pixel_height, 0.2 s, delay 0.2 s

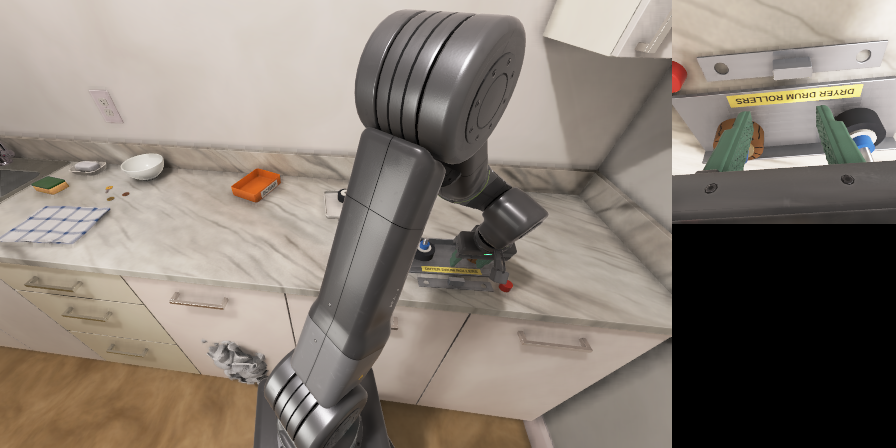R 328 523 455, 3 94 33, -100 0 8, 55. Base. Camera 600, 0 66 75, 100 0 0

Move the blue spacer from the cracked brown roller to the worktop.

R482239098501500500491 B500500500
